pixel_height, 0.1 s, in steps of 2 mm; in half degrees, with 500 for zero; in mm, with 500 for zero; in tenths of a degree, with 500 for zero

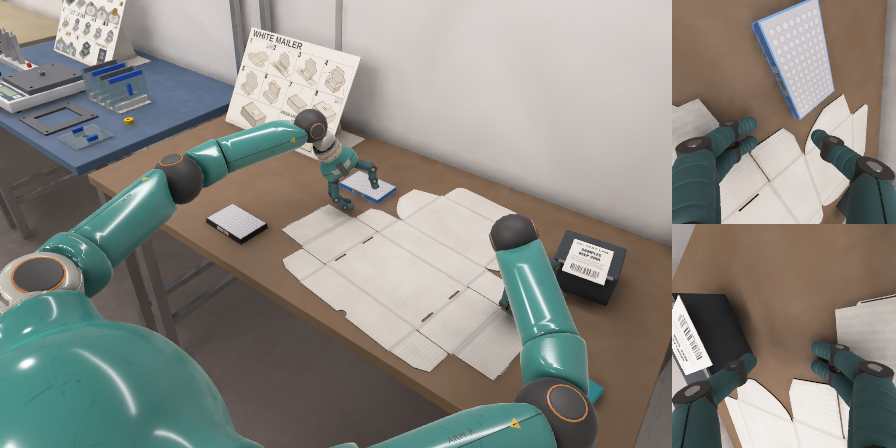R 391 692 688, 44 85 28, -71 53 -46, 59, tips 0 -39 145, 12 38 146, -12 38 146. L 69 681 1020, 50 85 18, 80 -53 27, 59, tips 0 39 146, 12 -37 147, -12 -37 147. Base. Camera 1577, 1 60 80, 100 -1 0

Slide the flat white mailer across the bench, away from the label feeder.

R533296440500500500501t500500500i500500500m500500500 L360196441500500500501t500500500i500500500m500500500 B500500500
